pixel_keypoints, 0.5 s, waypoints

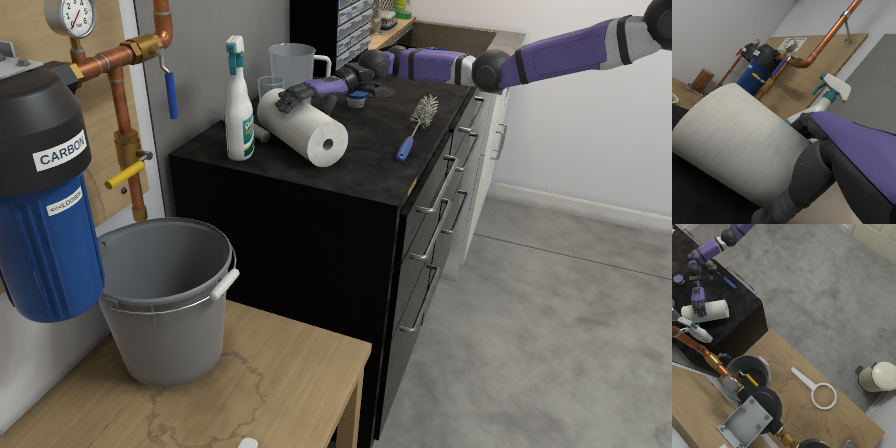R -74 -242 1330, -48 86 16, -67 -25 -69, 93, tips 16 -16 120, 21 114 112, 4 118 114, -13 120 110, -29 115 88. Base. Camera 1535, 4 -84 -54

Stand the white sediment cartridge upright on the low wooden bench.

R491282500484363500450336500t500493497i500501500m500499502r500498501l500498502 B500500500
